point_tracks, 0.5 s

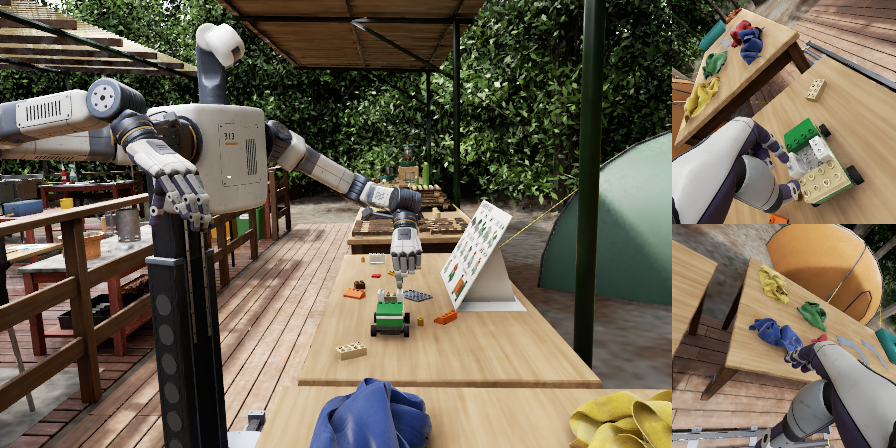R -256 -4 839, 4 99 15, 88 4 -48, 96, tips 15 -12 123, 21 106 124, 4 106 125, -13 107 122, -28 104 102. L 164 148 1315, 4 99 14, 15 -15 98, 13, tips 15 -26 124, 15 -65 125, 6 -44 74, -10 -40 66, -22 -39 60. Base. Camera 468, -4 -99 -15
0: (172.6, 146.4, 0.821)
1: (153.9, 219.2, 0.867)
2: (205.7, 221.7, 0.811)
3: (0.015, -0.012, 0.123)
4: (0.021, 0.106, 0.124)
5: (0.004, 0.106, 0.125)
6: (-0.013, 0.107, 0.122)
7: (-0.028, 0.104, 0.102)
10: (398.0, 234.5, 1.297)
11: (399.0, 278.9, 1.331)
12: (398.7, 282.2, 1.298)
13: (0.015, -0.026, 0.124)
14: (0.015, -0.065, 0.125)
15: (0.006, -0.044, 0.074)
16: (-0.010, -0.040, 0.066)
17: (-0.022, -0.039, 0.060)
base: (0.000, 0.000, 0.000)

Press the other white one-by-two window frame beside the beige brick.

0: (172.5, 146.6, 0.821)
1: (153.8, 219.3, 0.866)
2: (205.6, 221.8, 0.811)
10: (398.1, 238.7, 1.298)
11: (399.1, 283.5, 1.326)
12: (398.9, 285.6, 1.306)
13: (0.016, -0.043, 0.120)
14: (0.018, -0.049, 0.121)
15: (0.006, -0.044, 0.072)
16: (-0.010, -0.040, 0.064)
17: (-0.021, -0.039, 0.057)
